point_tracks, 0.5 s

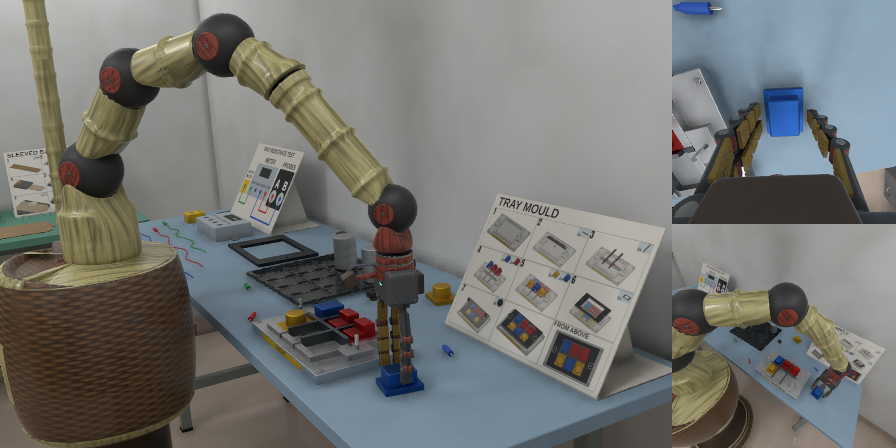R 109 245 1257, 6 97 23, 26 21 -94, 63. Base. Camera 1376, -7 -97 -23
0: (395.0, 297.7, 1.229)
1: (389.6, 353.6, 1.296)
2: (405.9, 372.3, 1.217)
base: (0.000, 0.000, 0.000)

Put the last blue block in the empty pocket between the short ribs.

0: (394.4, 297.7, 1.230)
1: (392.7, 357.2, 1.281)
2: (402.3, 368.2, 1.234)
